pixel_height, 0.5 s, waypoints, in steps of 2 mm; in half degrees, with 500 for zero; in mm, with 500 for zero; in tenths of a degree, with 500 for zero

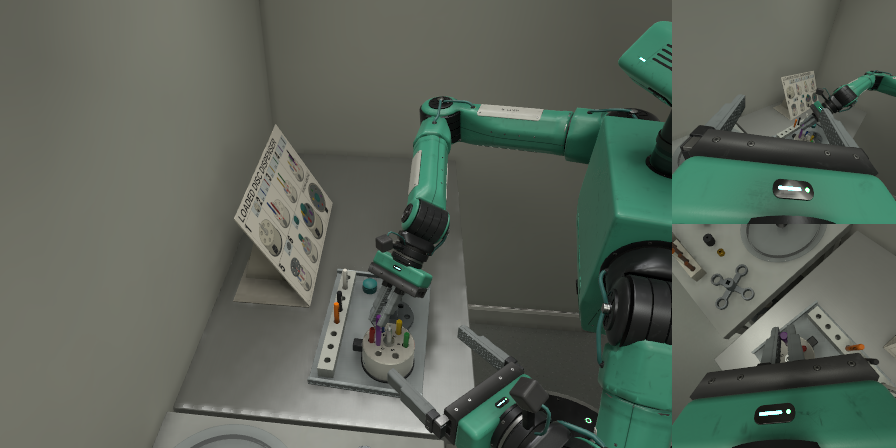R 64 802 694, -44 75 -50, -75 0 66, 11. L 109 560 418, -58 7 81, 82 3 58, 110. Base. Camera 1777, -2 63 78, 100 2 0

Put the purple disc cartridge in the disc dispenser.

R379321483500500500498 L432356608 B500500500
